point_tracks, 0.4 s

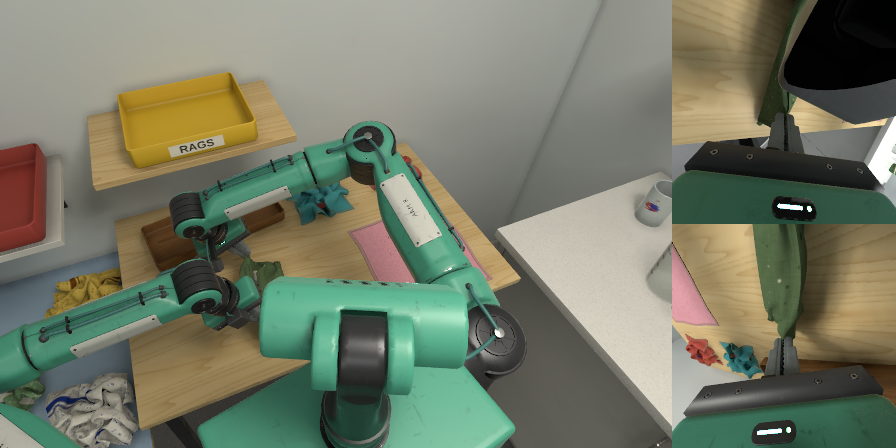R -217 64 1042, 32 39 86, -84 54 7, 2. L -165 190 923, 33 41 85, 84 -54 -7, 3. Base. Camera 921, 1 -67 -74
0: (214.3, 231.1, 0.938)
1: (246.6, 247.5, 1.041)
2: (238.8, 252.5, 1.043)
10: (224.3, 298.9, 0.821)
11: (260.2, 310.9, 0.922)
12: (251.2, 316.7, 0.924)
base: (0.000, 0.000, 0.000)

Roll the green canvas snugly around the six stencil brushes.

0: (217.2, 230.1, 0.932)
1: (250.7, 244.0, 1.036)
2: (242.7, 249.6, 1.039)
10: (226.7, 296.8, 0.814)
11: (264.1, 306.5, 0.916)
12: (254.9, 312.7, 0.919)
